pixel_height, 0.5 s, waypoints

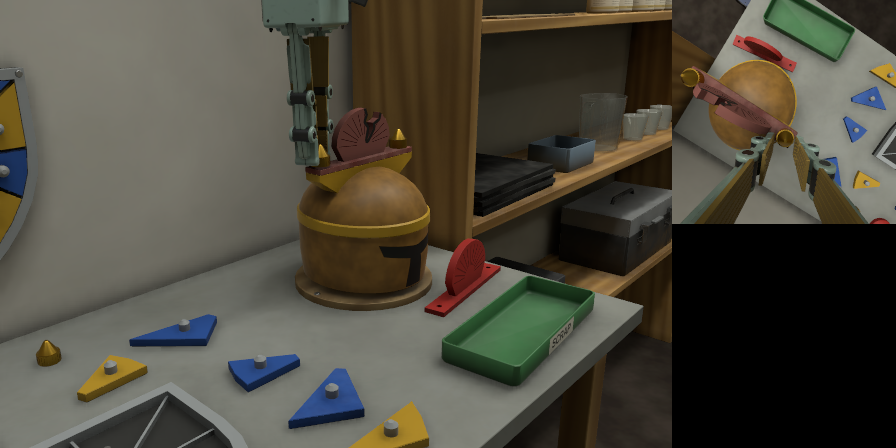R -38 181 904, 0 100 0, -34 0 -94, 33. Camera 420, -1 32 95, 100 3 0

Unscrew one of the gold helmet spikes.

R312145239500445500481
